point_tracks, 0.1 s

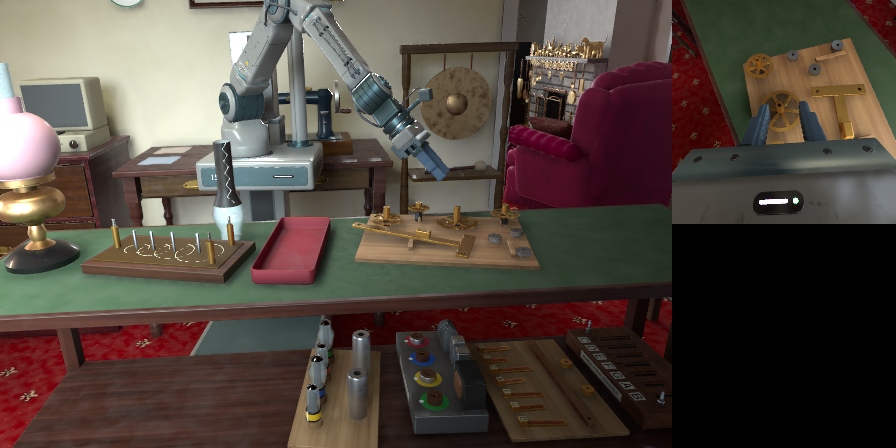R 227 -112 1086, 67 74 2, -34 32 -88, 36. Base. Camera 398, -3 -94 -33
0: (403.2, 129.4, 1.084)
1: (442.1, 168.0, 1.111)
2: (438.1, 174.1, 1.061)
base: (0.000, 0.000, 0.000)

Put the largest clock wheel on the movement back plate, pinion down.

0: (402.1, 141.2, 1.103)
1: (440.4, 178.7, 1.130)
2: (436.6, 185.2, 1.081)
